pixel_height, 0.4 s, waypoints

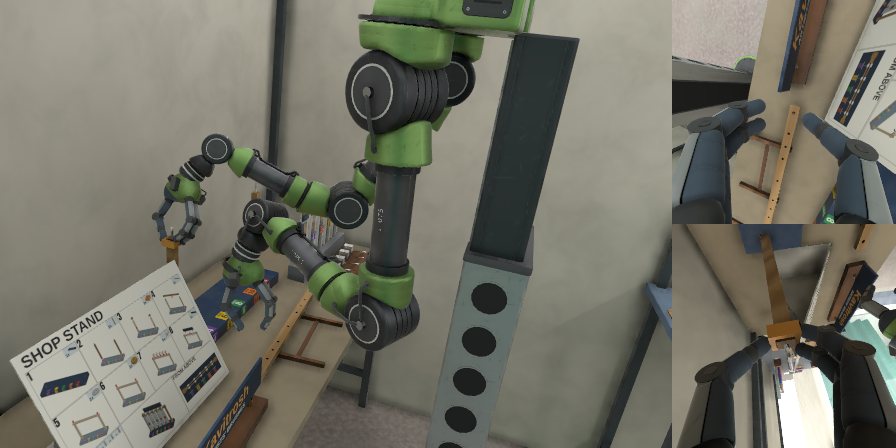R -337 492 1108, -7 83 -56, 95 -12 -29, 27, tips 0 -22 145, 12 24 147, -12 19 146. L -122 615 964, 25 93 -25, -95 28 12, 40, tips 0 29 146, 12 -28 147, -12 -28 146. Base. Camera 794, 4 36 93, 99 -10 0

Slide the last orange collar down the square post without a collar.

R172279184500501500485t500506499i500491497m500499500 L251321179500500500499t500500500i500500500m500500500 B500500500
